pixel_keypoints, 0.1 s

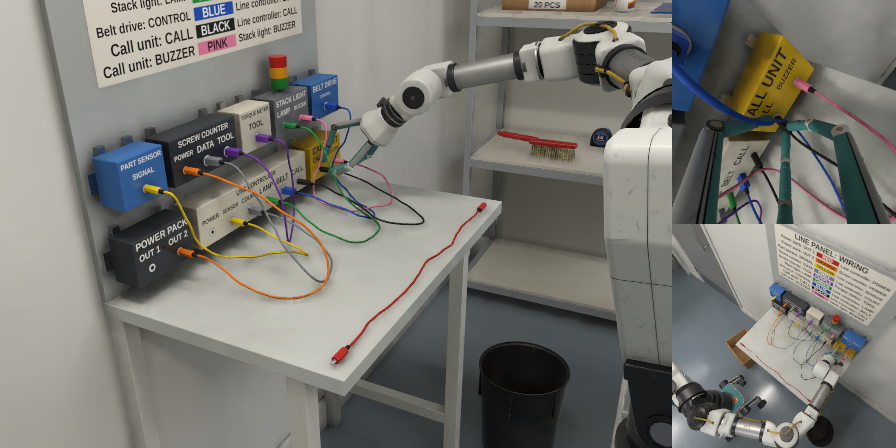R -10 -132 1556, -62 48 62, 61 80 0, 17, tips 0 -25 200, 7 7 197, -8 7 197. Base. Camera 584, -4 -91 -41

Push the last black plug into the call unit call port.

R523367502487404501493415501t500500500i489492496m512494496 B500500500
